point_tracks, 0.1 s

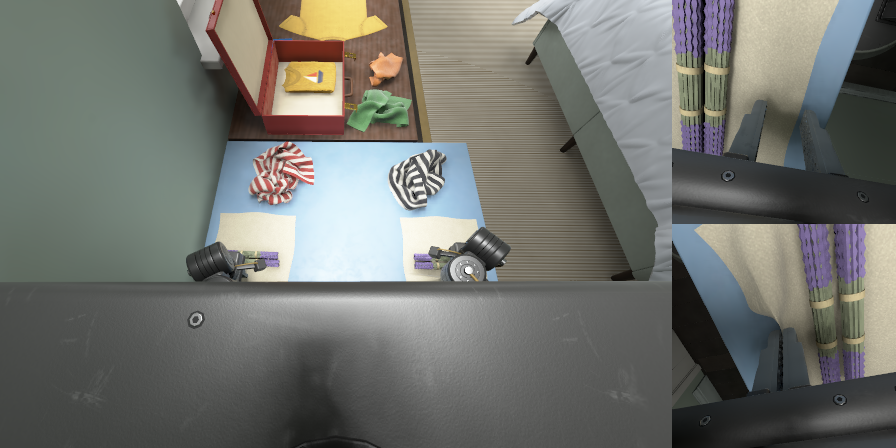R 324 151 782, 0 47 88, 4 -88 47, 2. L -264 166 773, 0 40 92, -4 92 -40, 34. Base. Head 0 66. Camera 1617, 0 -41 -91
0: (466.8, 261.6, 0.676)
1: (449.7, 279.8, 0.777)
2: (448.5, 272.4, 0.787)
10: (225.3, 271.9, 0.663)
11: (239.3, 291.8, 0.763)
12: (242.7, 272.7, 0.784)
base: (0.000, 0.000, 0.000)
head: (-0.002, 1.153)

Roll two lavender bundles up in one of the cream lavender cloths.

0: (466.4, 250.8, 0.679)
1: (450.1, 273.8, 0.774)
2: (448.6, 266.7, 0.786)
10: (225.2, 271.7, 0.664)
11: (239.2, 291.7, 0.763)
12: (242.7, 272.6, 0.785)
